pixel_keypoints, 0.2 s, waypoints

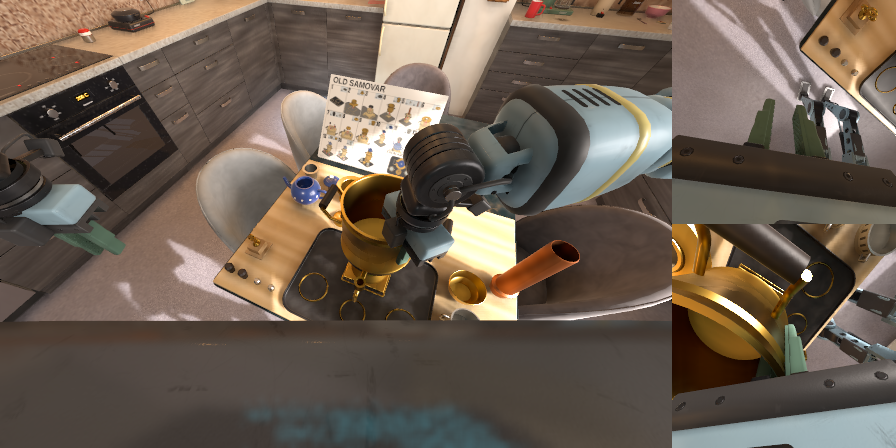R 121 59 420, 2 59 81, 36 75 -56, 5. L -383 37 371, 0 58 81, 100 -1 1, 23. Base. Head 0 54. Camera 1375, 0 -58 -81

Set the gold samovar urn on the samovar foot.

R583499509561543511565556521 L187459498283532499257532499 B499500500
